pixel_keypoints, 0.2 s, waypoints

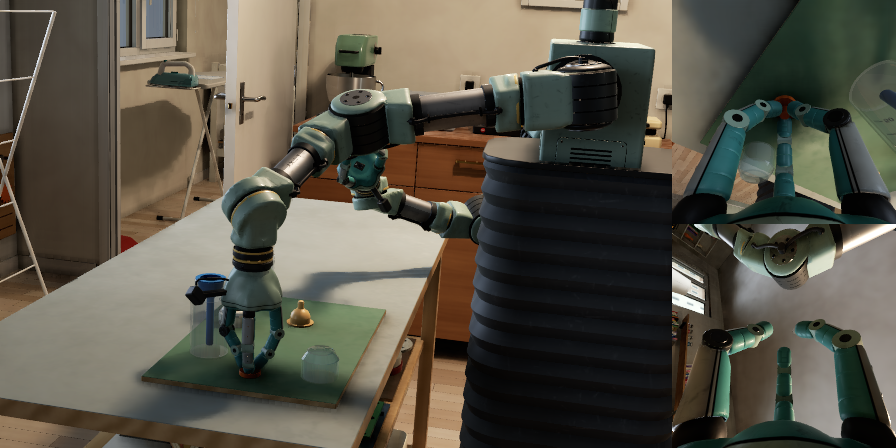R 32 -144 1715, -17 -34 -93, 49 -84 21, 30, tips 0 -23 146, 20 11 146, -20 12 146. L -130 208 1380, -4 97 24, -86 -16 49, 8, tips 0 13 147, 10 -5 147, -11 -6 147. Camera 565, 5 -97 -23

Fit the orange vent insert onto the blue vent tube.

R525421500509404500522367500t500501500i500500500m499500500 L416571497410682495420686498t500486493i484508489m516508490
